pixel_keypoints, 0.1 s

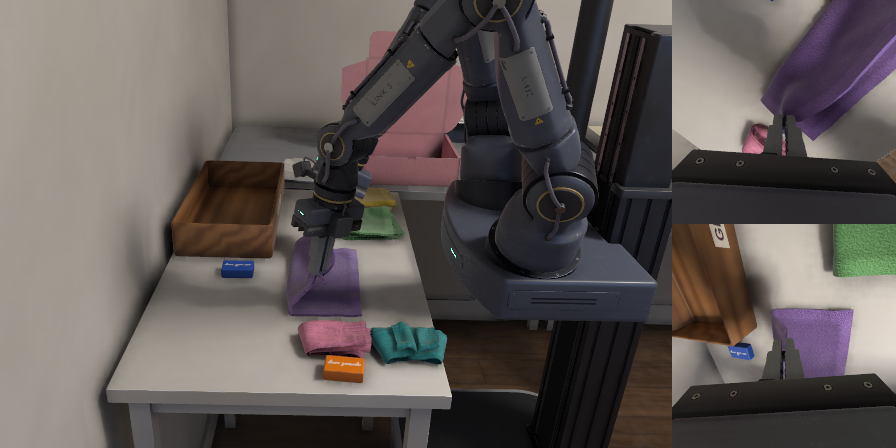R -29 -14 1240, -42 85 31, 91 39 16, 3. L -31 71 1055, -20 89 41, 80 -10 59, 4. Base. Camera 1371, 3 -91 -42

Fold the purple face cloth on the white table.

R516416504482489502495497503 L499472503493565504478568501 B500500500
